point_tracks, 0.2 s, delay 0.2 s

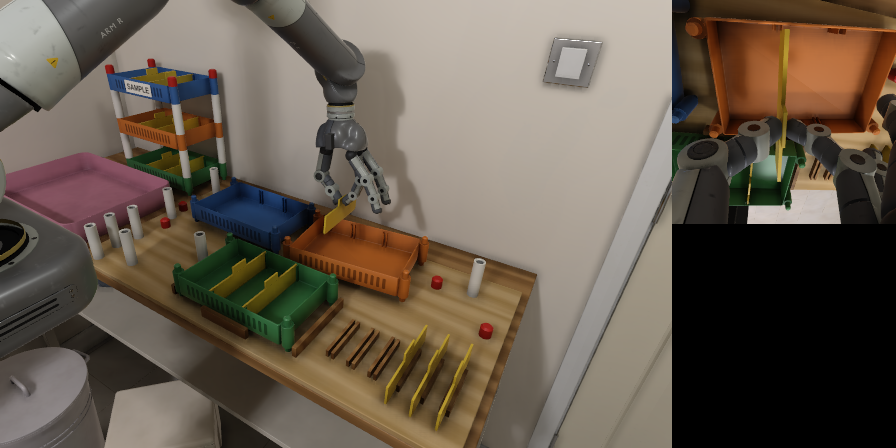R 14 -65 978, 2 92 38, 91 14 -40, 0, tips 0 -13 176, 30 95 176, 0 10 178, -30 95 176. Camera 1422, 3 -87 -50
0: (340.3, 142.6, 0.932)
1: (337.3, 194.1, 0.982)
2: (345.3, 195.2, 0.974)
3: (0.000, -0.013, 0.176)
4: (0.030, 0.095, 0.176)
5: (0.000, 0.010, 0.178)
6: (-0.030, 0.095, 0.176)

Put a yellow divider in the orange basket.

0: (339.2, 150.9, 0.944)
1: (336.5, 201.3, 0.994)
2: (344.4, 202.4, 0.986)
3: (0.000, -0.008, 0.174)
4: (0.030, 0.094, 0.176)
5: (0.000, 0.002, 0.174)
6: (-0.030, 0.095, 0.175)
